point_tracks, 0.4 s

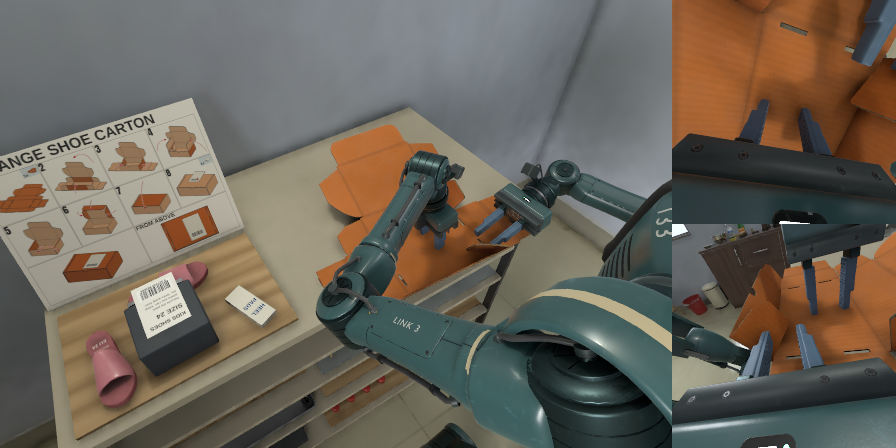R 318 26 855, -79 60 -11, -54 -60 59, 32. L 209 27 890, 21 59 78, 50 62 -60, 40. Base. Camera 696, -4 -68 -73
0: (529.2, 201.3, 0.869)
1: (496.5, 243.2, 0.840)
2: (477.6, 227.7, 0.871)
10: (429.2, 200.5, 0.796)
11: (439.9, 244.2, 0.872)
12: (422.1, 226.6, 0.908)
base: (0.000, 0.000, 0.000)

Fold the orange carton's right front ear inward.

0: (525.3, 210.3, 0.863)
1: (488.1, 248.3, 0.837)
2: (476.6, 238.5, 0.855)
10: (429.6, 204.6, 0.803)
11: (440.4, 247.4, 0.879)
12: (422.6, 229.8, 0.915)
